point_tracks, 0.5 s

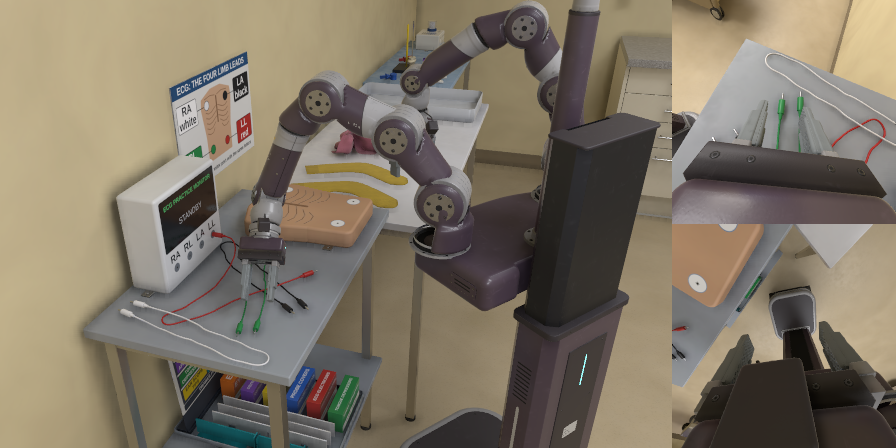R 192 -146 1561, 1 88 47, 84 -27 48, 94. L -166 151 1298, -7 95 -29, -99 -4 10, 44. Base. Camera 805, -1 -88 -47
0: (412.6, 120.4, 1.504)
1: (392.7, 170.7, 1.534)
2: (427.6, 160.7, 1.588)
10: (262.7, 239.7, 1.333)
11: (241.8, 293.3, 1.301)
12: (271.6, 295.0, 1.295)
base: (0.000, 0.000, 0.000)

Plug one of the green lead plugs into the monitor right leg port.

0: (412.7, 120.3, 1.505)
1: (392.8, 170.6, 1.534)
2: (427.7, 160.7, 1.588)
10: (264.7, 252.6, 1.329)
11: (245.7, 306.3, 1.299)
12: (266.8, 308.4, 1.291)
